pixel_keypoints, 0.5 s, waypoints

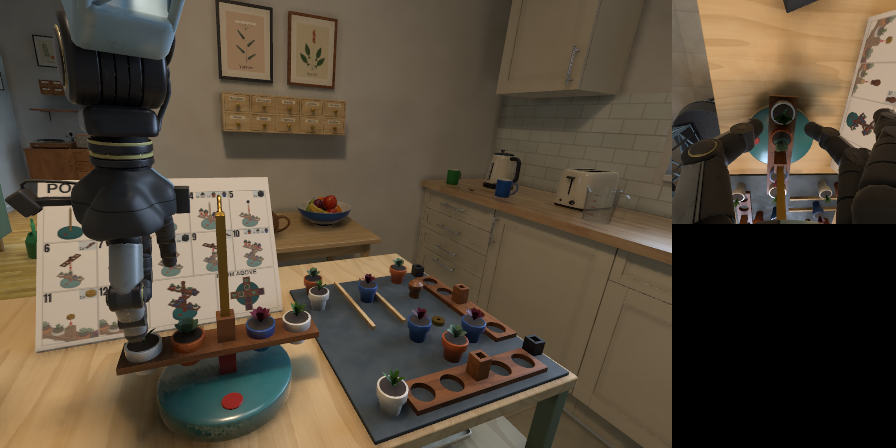R -250 101 429, -9 94 33, -38 -34 86, 56, tips 0 -41 176, 30 117 163, 0 39 178, -30 114 165. Camera 399, 5 -95 -29

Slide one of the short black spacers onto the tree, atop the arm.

R289313399307492409314461432t500500500i500507495m500500500r500511491
